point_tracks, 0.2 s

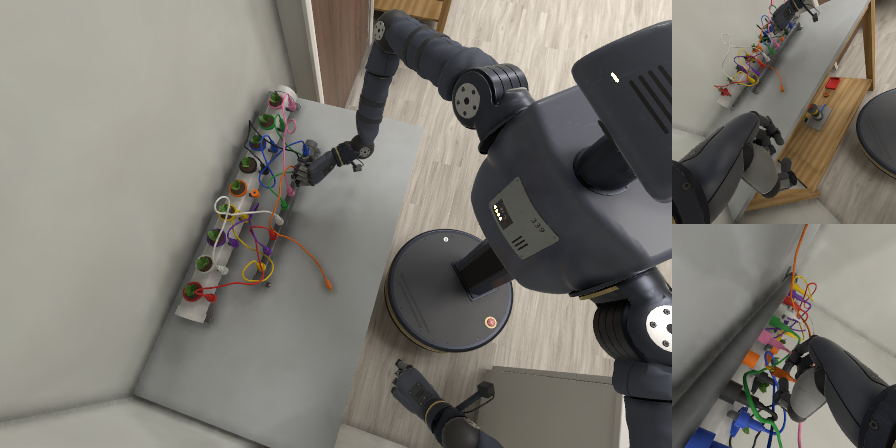R -133 -167 1121, -93 -21 31, -30 91 -30, 1, tips 18 35 105, 19 56 107, 6 45 63, -10 43 56, -22 42 51. L 180 374 886, 5 33 94, 67 69 -27, 11, tips 17 -28 107, 18 -65 108, 6 -43 74, -10 -40 66, -21 -39 60. Base. Camera 1106, -5 -33 -94
0: (327.5, 174.8, 1.085)
1: (292.2, 165.1, 1.124)
2: (289.9, 171.1, 1.118)
3: (0.018, 0.035, 0.105)
4: (0.019, 0.056, 0.107)
5: (0.006, 0.045, 0.063)
6: (-0.010, 0.043, 0.056)
7: (-0.022, 0.042, 0.051)
10: (418.4, 383.1, 0.773)
11: (414.9, 384.2, 0.882)
12: (405.5, 373.8, 0.890)
13: (0.017, -0.028, 0.107)
14: (0.018, -0.065, 0.108)
15: (0.006, -0.043, 0.074)
16: (-0.010, -0.040, 0.066)
17: (-0.021, -0.039, 0.060)
base: (0.000, 0.000, 0.000)

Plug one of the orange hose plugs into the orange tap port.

0: (323.2, 173.7, 1.087)
1: (288.1, 164.2, 1.128)
2: (285.8, 169.9, 1.122)
3: (0.020, 0.051, 0.096)
4: (0.023, 0.038, 0.095)
5: (0.006, 0.045, 0.062)
6: (-0.010, 0.044, 0.056)
7: (-0.021, 0.042, 0.050)
10: (418.5, 383.1, 0.773)
11: (415.0, 384.2, 0.882)
12: (405.5, 373.8, 0.890)
15: (0.006, -0.044, 0.073)
17: (-0.021, -0.039, 0.059)
